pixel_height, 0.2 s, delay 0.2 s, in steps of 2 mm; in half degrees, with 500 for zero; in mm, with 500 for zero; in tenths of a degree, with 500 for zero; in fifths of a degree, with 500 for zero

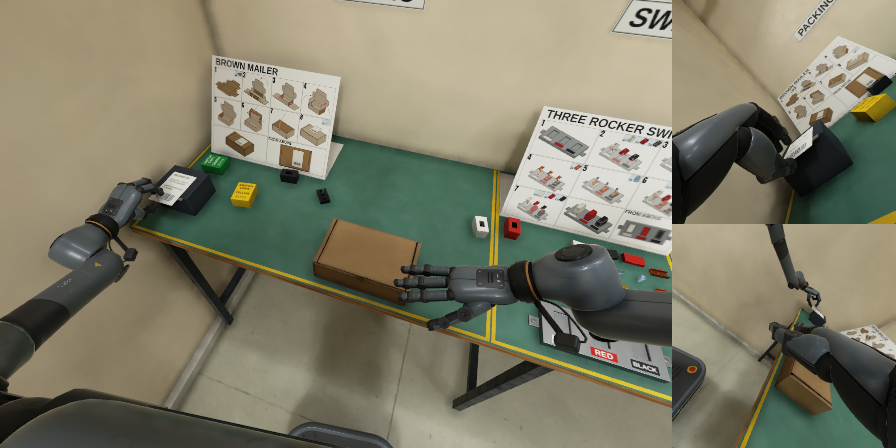R 212 557 229, -14 99 3, -95 -14 29, 45, tips 71 87 86, 33 143 96, 6 154 101, -22 147 93. L -477 600 552, 10 70 71, -23 71 -67, 19, tips 17 -30 123, 25 -66 124, 6 -64 124, -13 -40 67. Base. Head 10 52. Camera 1514, 0 79 62, 100 0 0

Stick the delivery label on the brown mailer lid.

R448310478500500500501t500501500i500502497m500503495r500500500 L159196453500500500501t500500501i500501501m500500501r500500500 B500500500
